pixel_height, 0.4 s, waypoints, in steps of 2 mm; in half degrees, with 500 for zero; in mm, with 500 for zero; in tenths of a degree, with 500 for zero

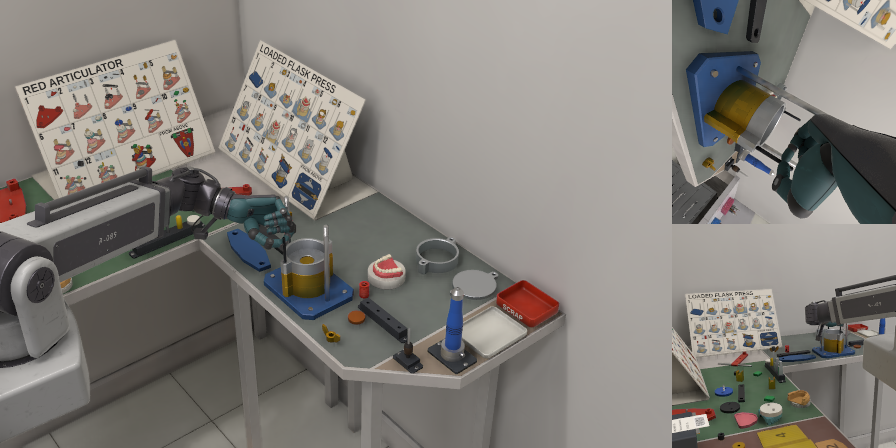R -109 1046 1420, 59 29 -76, 77 8 63, 0, tips 17 39 104, 20 53 103, 7 34 77, -8 30 70, -17 31 62. Base. Camera 2029, -1 57 82, 100 1 0

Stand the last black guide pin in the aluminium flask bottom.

R286245490500500500500t500503498i500498499m500500500r500500499l501500501 B500500500
